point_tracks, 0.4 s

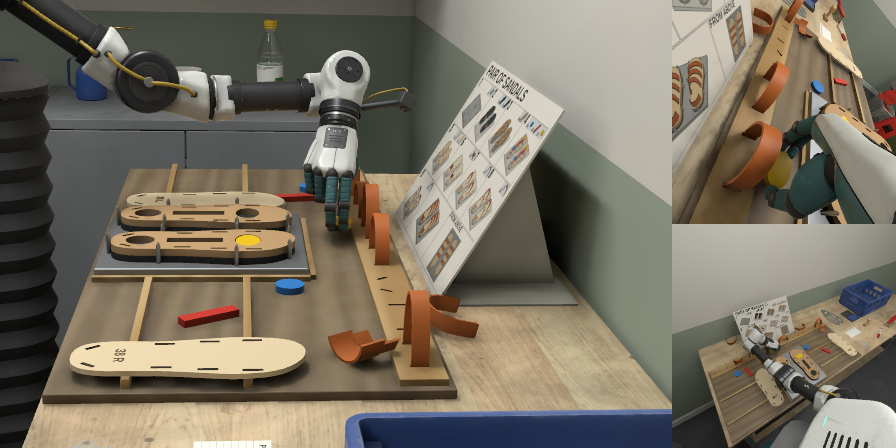R 6 -10 1716, -4 95 31, -13 30 -94, 42, tips 15 19 124, 23 76 125, 6 76 125, -10 41 57, -21 40 52. Base. Camera 525, 3 -96 -29
0: (342.3, 140.1, 1.679)
1: (341.6, 210.4, 1.745)
2: (336.6, 222.4, 1.687)
3: (0.015, 0.019, 0.124)
4: (0.023, 0.076, 0.125)
5: (0.006, 0.076, 0.125)
6: (-0.010, 0.041, 0.057)
7: (-0.021, 0.040, 0.052)
base: (0.000, 0.000, 0.000)

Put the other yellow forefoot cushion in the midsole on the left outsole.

0: (346.3, 136.1, 1.640)
1: (331.1, 201.3, 1.715)
2: (333.0, 215.4, 1.673)
3: (0.015, 0.033, 0.122)
4: (0.023, 0.069, 0.124)
5: (0.006, 0.070, 0.124)
6: (-0.010, 0.042, 0.056)
7: (-0.021, 0.042, 0.051)
